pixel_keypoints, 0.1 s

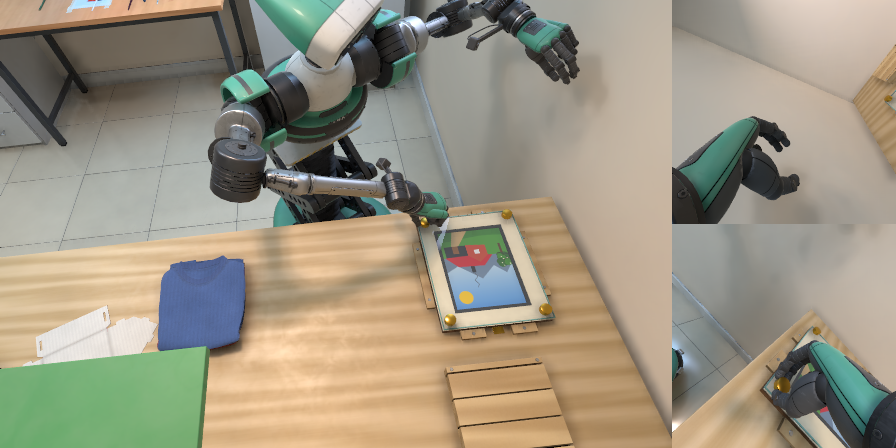R 229 -9 1063, 6 55 83, 93 -32 15, 16, tips 16 30 124, 24 59 124, 7 62 125, -10 43 56, -22 42 51. L 496 -326 906, 65 71 25, -1 -32 95, 43, tips 15 -18 125, 24 -76 125, 6 -76 125, -10 -41 66, -21 -39 60. Base. Camera 922, -6 -56 -82

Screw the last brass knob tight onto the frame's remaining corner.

R593451500584497500590492498t500511497i499497499m499493497r500500500l501499500 L694210500715278503731278496t499501500i500500500m500500500r500500500l500500500 B500500500
